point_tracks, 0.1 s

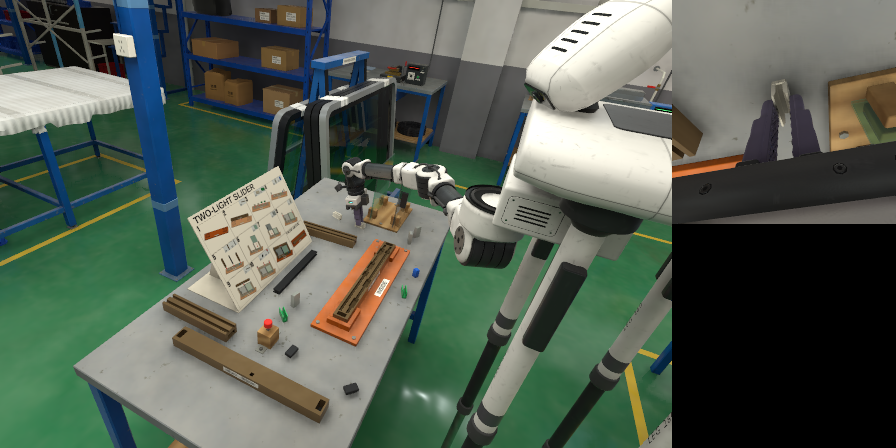R 93 -11 1504, 14 89 44, 43 -45 78, 13. Base. Camera 804, 9 -85 -53
0: (355.1, 192.2, 1.451)
1: (356.9, 222.0, 1.491)
2: (360.1, 218.3, 1.517)
base: (0.000, 0.000, 0.000)

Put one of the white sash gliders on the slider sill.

0: (355.6, 189.6, 1.443)
1: (358.0, 218.9, 1.487)
2: (360.0, 216.7, 1.503)
